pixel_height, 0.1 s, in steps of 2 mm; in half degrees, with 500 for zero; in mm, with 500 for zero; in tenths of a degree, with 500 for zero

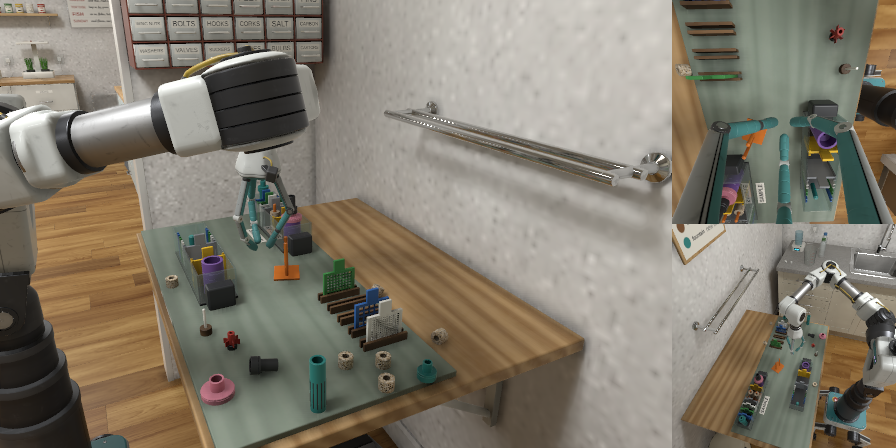R -151 416 929, -3 100 4, -100 -4 8, 21, tips 0 -17 199, 15 8 199, -15 9 199. Base. Camera 1332, 0 38 93, 100 0 0

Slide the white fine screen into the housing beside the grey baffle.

R288252457499499499500t500500500i500500500m500500501 B500500500
